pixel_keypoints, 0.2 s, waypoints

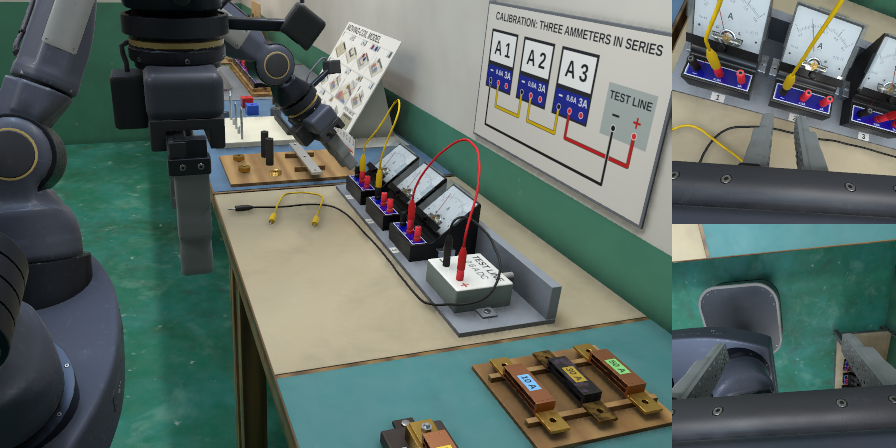R -111 -2 481, -3 91 40, 28 40 -87, 110. L 19 -115 1151, 57 67 48, 43 25 -87, 20. Base. Camera 479, 3 -91 -40

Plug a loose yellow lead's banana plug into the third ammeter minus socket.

R343255500 L473309497509399490493397494 B500500500
